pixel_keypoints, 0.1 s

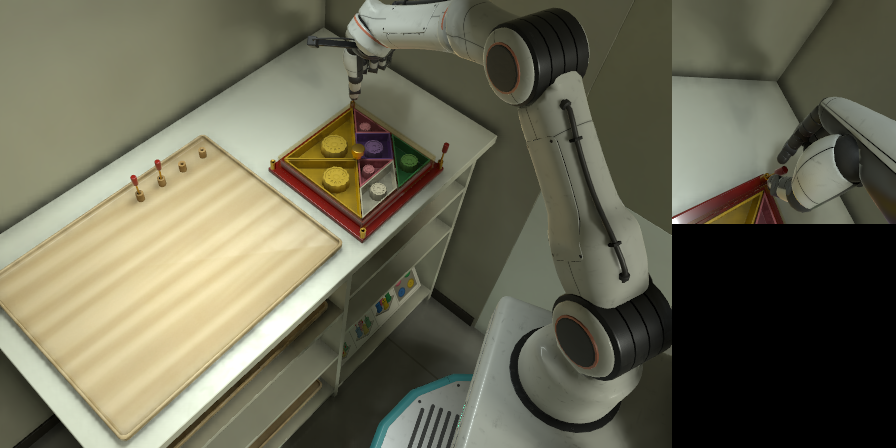R 41 -308 1409, -6 58 81, 5 -81 58, 8, tips 21 45 176, 22 87 178, 9 62 96, -14 58 85, -31 56 77. Base. Camera 1044, 4 -58 -81

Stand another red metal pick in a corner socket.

R522223496517297495518281498t500500500i500500500m499501505r500499505l500500502
